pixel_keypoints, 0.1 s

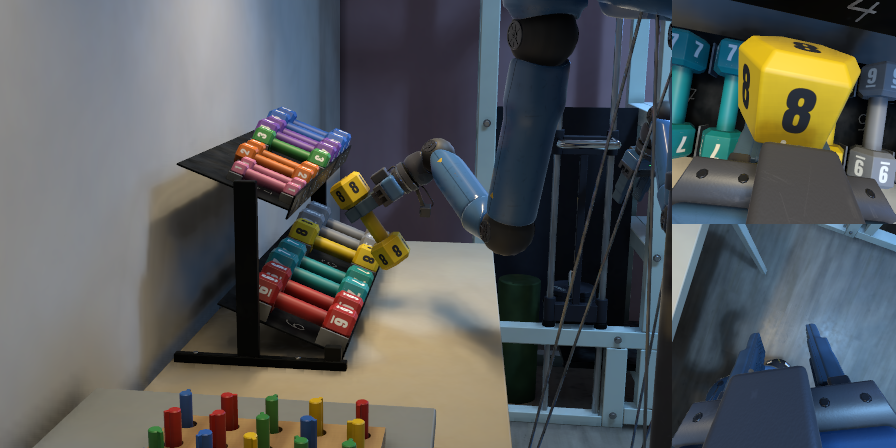R 702 -69 2147, -17 77 61, 92 -9 37, 49. L 39 -23 1969, -80 55 23, 15 -19 97, 37. Base. Camera 587, 0 -98 -21

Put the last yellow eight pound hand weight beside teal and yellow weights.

R810395499779458499801454499 L559430498517474497514480502 B500500500
